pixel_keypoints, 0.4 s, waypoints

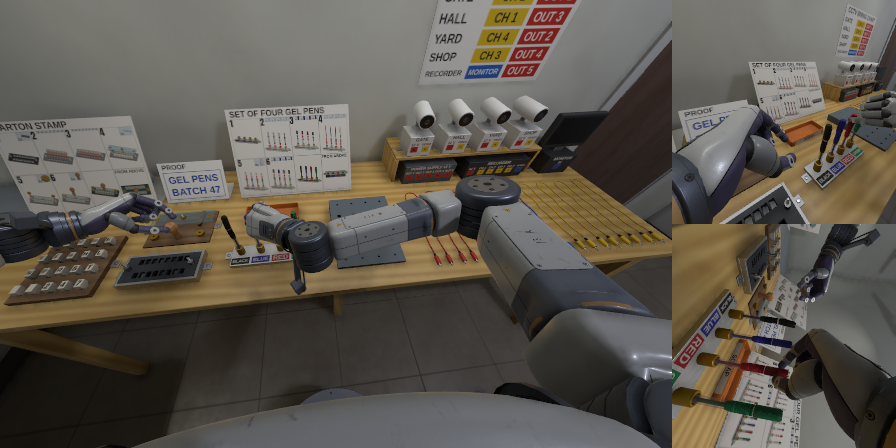R -169 -13 573, -11 -31 95, -99 -7 -14, 4, tips 17 32 124, 16 58 125, 7 44 68, -10 41 61, -21 40 55. L -408 -4 541, 72 36 59, -13 91 -40, 10, tips 15 -29 124, 15 -64 125, 7 -44 74, -10 -40 66, -21 -39 60. Base. Head -7 49. Camera 576, 0 -66 -75

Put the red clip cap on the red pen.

R424516500440492501427491499t500498500i500502500m500500500r500500500l501500501 L265465500328506498335486503t500500500i500500500m500500499l500500500 B500500500
